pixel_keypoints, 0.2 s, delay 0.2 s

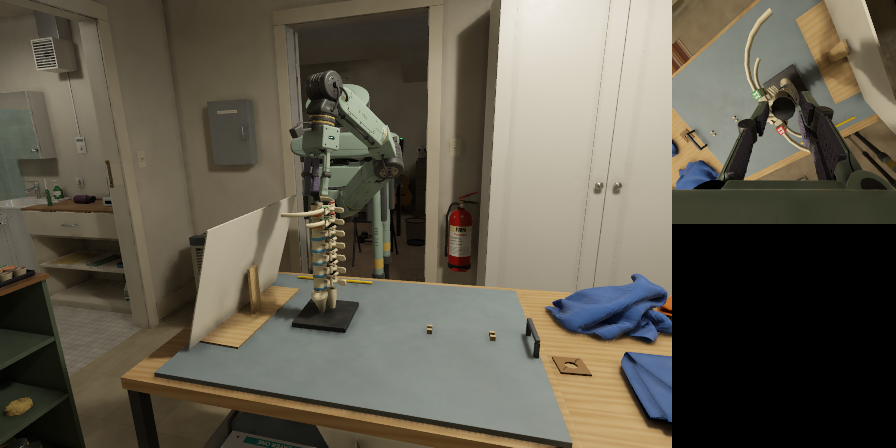R -46 -86 942, -7 100 5, -65 -8 76, 38. Base. Camera 1355, -4 -97 -24

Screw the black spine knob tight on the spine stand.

R484373499492447526468445475
